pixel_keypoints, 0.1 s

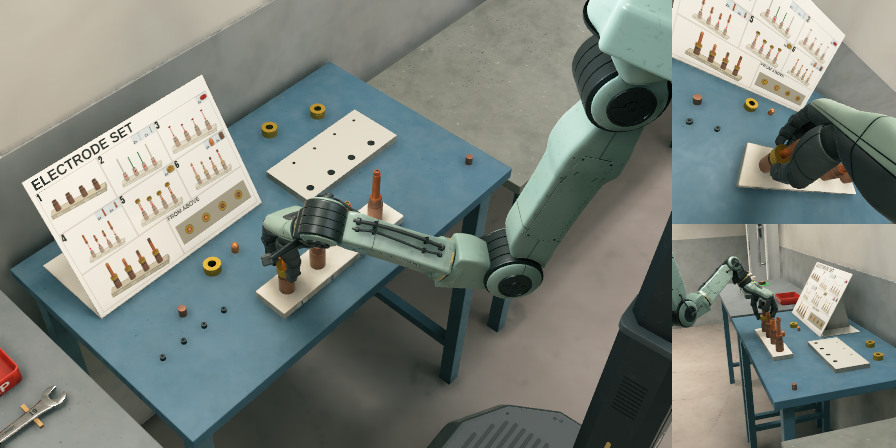R -96 77 1709, -1 68 74, -44 -66 60, 30, tips 18 30 149, 31 79 150, 8 80 150, -13 50 68. Base. Camera 1402, 0 -68 -74

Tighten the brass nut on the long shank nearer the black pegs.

R446495500459572501439547500t501500500i500501500m500501500r500500500 B500500500
